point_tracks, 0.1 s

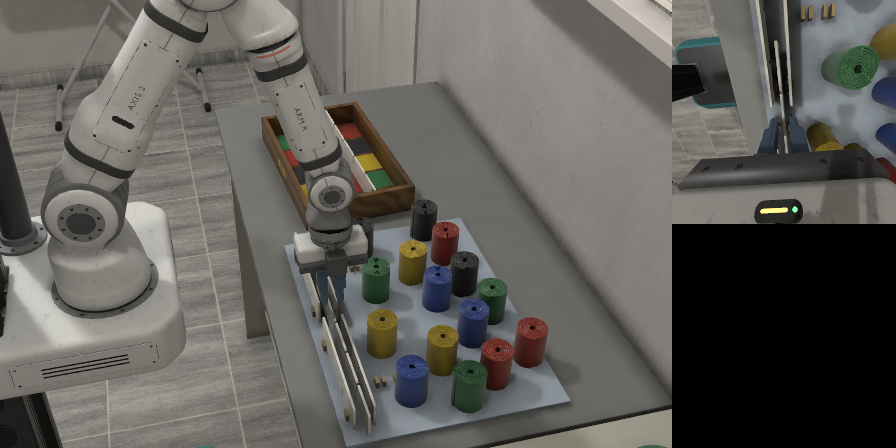R -7 117 1401, 1 80 60, 97 -15 18, 15. Base. Camera 1804, -1 -80 -60
0: (329.6, 236.2, 1.329)
1: (320.3, 295.1, 1.398)
2: (341.0, 291.5, 1.404)
base: (0.000, 0.000, 0.000)

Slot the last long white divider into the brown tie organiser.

0: (329.4, 241.8, 1.335)
1: (320.1, 300.2, 1.404)
2: (340.7, 296.6, 1.411)
